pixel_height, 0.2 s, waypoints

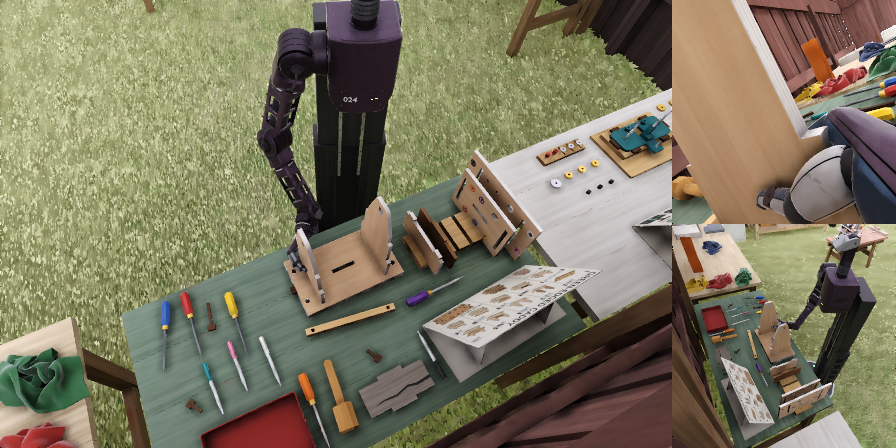R -79 1215 536, 43 26 -86, -85 -21 -49, 5, tips 15 24 105, 18 44 105, 3 41 105, -11 38 102, -23 40 92. Base. Camera 1300, 1 87 50, 100 -1 0

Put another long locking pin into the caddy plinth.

R297269085500501500495t503538480i498481489m501490494r501496498l500501500 B500500500
